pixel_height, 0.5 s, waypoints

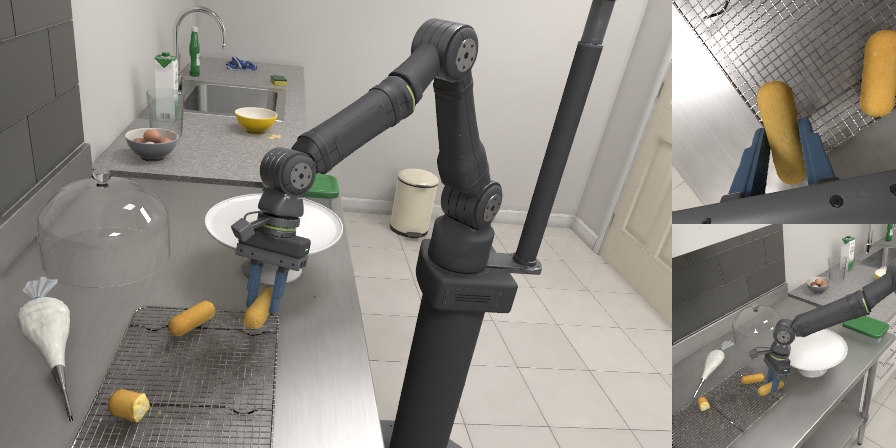R -63 533 761, -9 95 -29, -95 0 31, 30. Camera 613, 5 44 90, 99 -11 0

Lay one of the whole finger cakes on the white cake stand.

R275243155501504500499
